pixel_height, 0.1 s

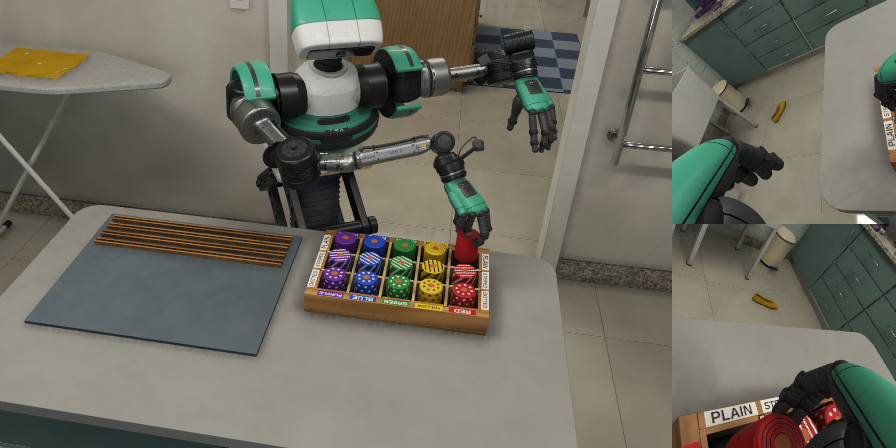R 328 929 1371, 0 100 0, 58 0 -81, 46, tips 15 16 124, 24 76 125, 6 77 125, -10 43 56, -22 42 51. L 466 764 1549, 0 100 0, -35 0 94, 96, tips 15 12 123, 21 -106 124, 4 -106 125, -13 -107 122, -28 -104 102. Base. Camera 1057, 1 55 83, 100 -2 0

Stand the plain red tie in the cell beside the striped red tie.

R467242104500500501485t501513498i499493499m500494498r500499500l500500500 L523135293 B500500500
